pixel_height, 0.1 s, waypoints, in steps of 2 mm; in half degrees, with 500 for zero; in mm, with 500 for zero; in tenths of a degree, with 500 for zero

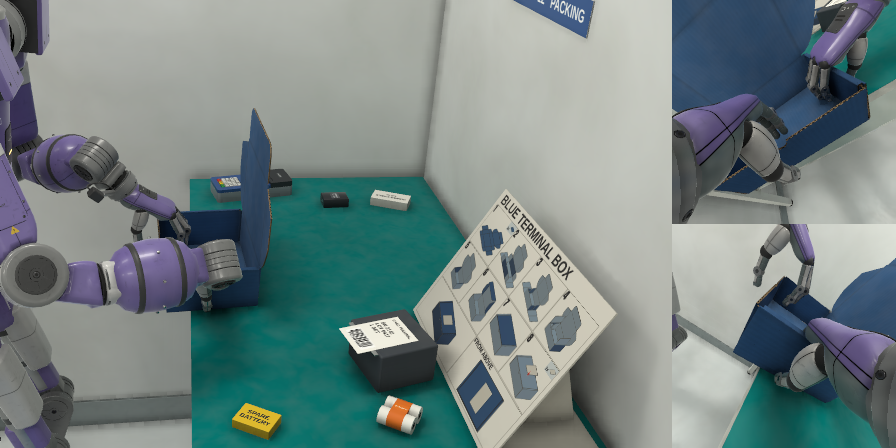R -197 809 1251, -4 98 21, -19 -22 96, 16, tips 15 39 124, 16 68 126, 4 73 126, -13 73 122. L -306 759 1363, 6 100 1, -98 6 -20, 54, tips 15 -12 125, 21 -81 125, 4 -82 125, -13 -83 121. Base. Camera 1646, 3 45 89, 100 -6 0

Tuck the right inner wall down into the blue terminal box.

R206303417499500500509t500499500i502517502m500499500r500500500 L161251440500500500502t500501500i500499500m500500500r500500500 B501500500
